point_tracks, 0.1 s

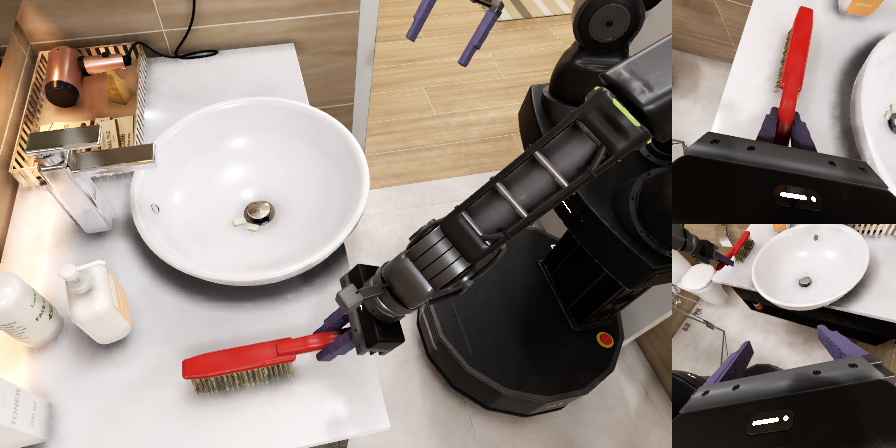R 191 -333 860, -46 83 32, -71 -56 44, 110. L -17 181 692, -53 56 63, -20 -81 55, 22. Camera 1535, 2 -56 -82
0: (472.6, -18.8, 0.822)
1: (466.1, 59.0, 0.832)
2: (410.1, 32.1, 0.888)
10: (370.2, 307.8, 0.616)
11: (321.4, 330.2, 0.704)
12: (326.6, 356.7, 0.681)

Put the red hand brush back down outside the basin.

0: (472.6, -18.8, 0.822)
1: (466.0, 59.0, 0.832)
2: (410.1, 32.1, 0.889)
10: (370.5, 309.7, 0.622)
11: (322.9, 338.2, 0.703)
12: (325.4, 350.9, 0.692)
